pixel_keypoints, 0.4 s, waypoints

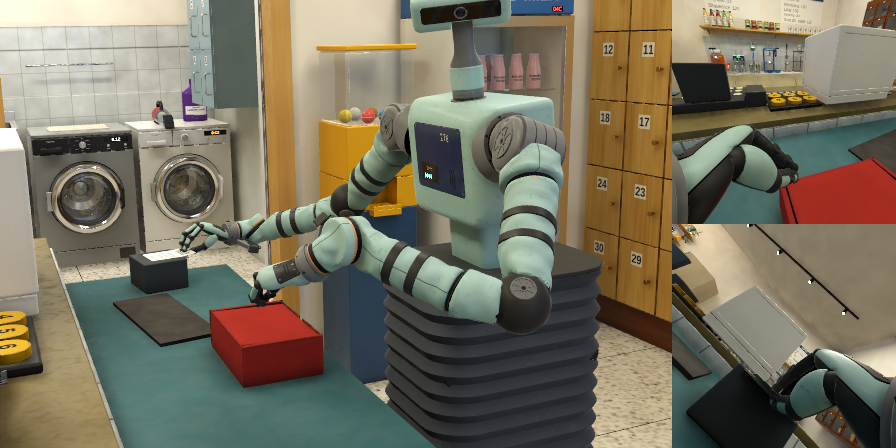R -377 65 2118, -69 66 -29, -50 -73 -46, 0, tips 13 33 104, 18 45 105, 4 46 106. L -125 126 1444, -30 56 77, 89 -12 43, 0, tips 12 -34 104, 18 -42 106, 4 -41 105. Base. Camera 588, -2 -98 -21

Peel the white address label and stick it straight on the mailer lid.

R389484502358535502354527502t501507498i499492497m500495498 L443554500433606501419610499t500496499i500503499m500501500
